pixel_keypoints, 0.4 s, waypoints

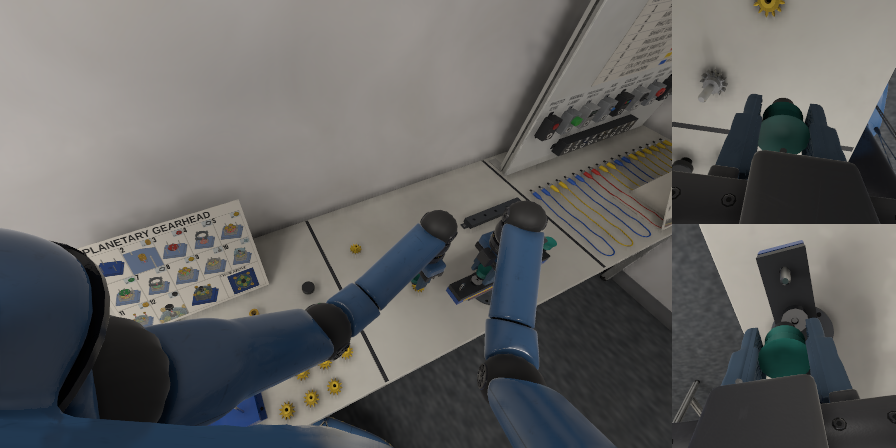R 387 128 799, 0 62 78, -37 -73 58, 36. L 218 146 823, 0 62 78, 40 72 -57, 36. Base. Camera 908, 0 -62 -78

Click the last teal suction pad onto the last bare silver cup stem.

R664533498650581502639560494 L588543499583589503573568495 B534444500
